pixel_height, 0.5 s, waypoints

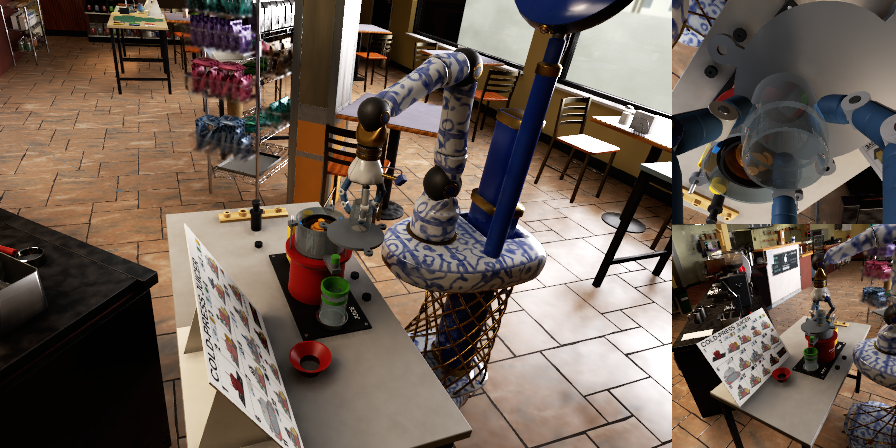R 112 543 1020, 0 100 -1, -86 0 -51, 48, tips 0 -32 146, 29 17 146, -27 16 146. Base. Camera 878, 4 50 87, 100 -9 0

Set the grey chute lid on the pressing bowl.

R331186356500439500485t500526489i468481482m531483483 B500500500
